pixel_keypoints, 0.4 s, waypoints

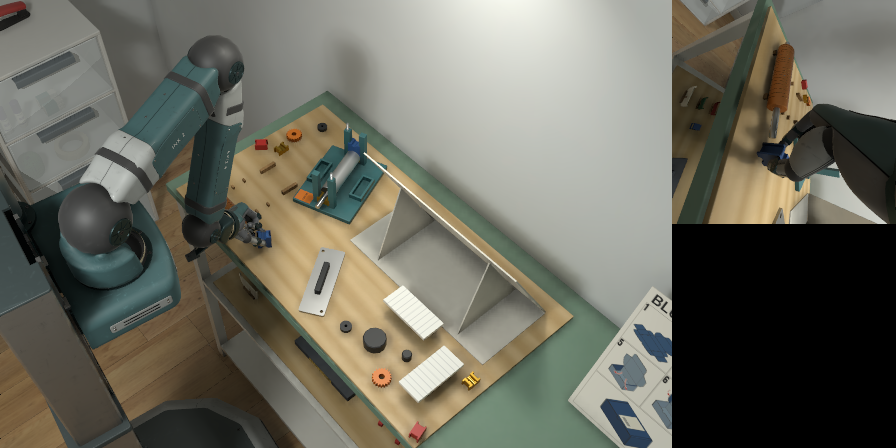R -171 26 1802, 58 48 66, -7 -78 62, 9, tips 15 29 124, 16 62 125, 6 43 71. Base. Camera 1467, -2 -62 -78

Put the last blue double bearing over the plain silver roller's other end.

R395470499424521501425510499t500503499i500498499m500500500 B500500500
